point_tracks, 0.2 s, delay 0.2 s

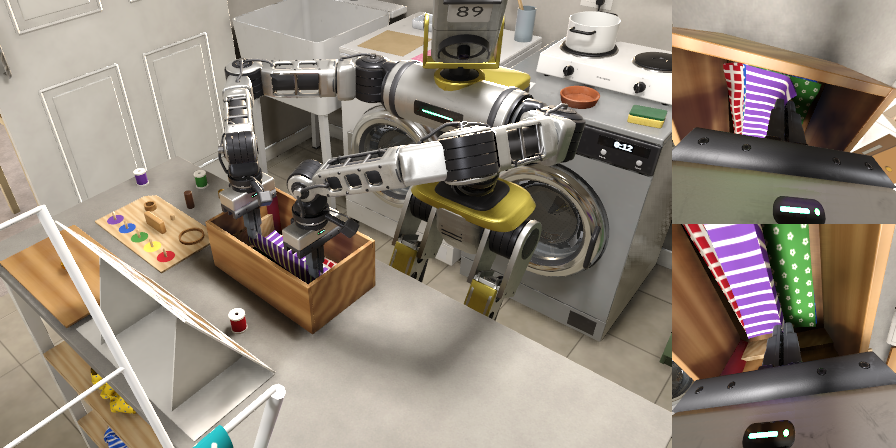R -178 16 1289, 5 80 60, -69 46 -56, 2. L -40 90 1177, 5 80 60, -70 45 -56, 2. Base. Camera 852, -5 -80 -59
0: (245.8, 184.1, 1.218)
1: (257.3, 228.0, 1.295)
2: (249.4, 232.8, 1.283)
10: (310.7, 220.0, 1.106)
11: (311.0, 271.3, 1.171)
12: (319.0, 265.7, 1.184)
base: (0.000, 0.000, 0.000)

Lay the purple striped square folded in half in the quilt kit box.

0: (240.9, 194.5, 1.218)
1: (252.6, 237.8, 1.296)
2: (244.4, 242.8, 1.283)
10: (305.2, 231.4, 1.107)
11: (305.6, 282.3, 1.172)
12: (314.1, 276.3, 1.185)
